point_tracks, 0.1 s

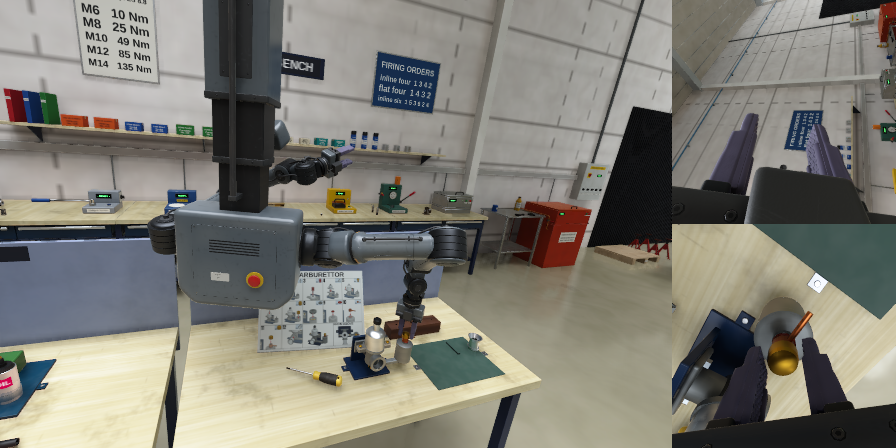R 266 411 1164, -9 96 27, 90 19 -40, 33. L 49 -260 1165, 73 -41 55, -9 73 67, 46. Base. Camera 841, 9 -96 -27
0: (410.3, 303.8, 1.132)
1: (398.6, 329.7, 1.175)
2: (412.5, 334.5, 1.154)
10: (324.1, 164.0, 1.099)
11: (346.9, 161.7, 1.187)
12: (348.9, 146.4, 1.143)
base: (0.000, 0.000, 0.000)

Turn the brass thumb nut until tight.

0: (410.3, 303.8, 1.132)
1: (398.6, 331.8, 1.162)
2: (412.4, 332.4, 1.166)
10: (324.1, 163.9, 1.099)
11: (346.8, 161.7, 1.187)
12: (348.9, 146.3, 1.143)
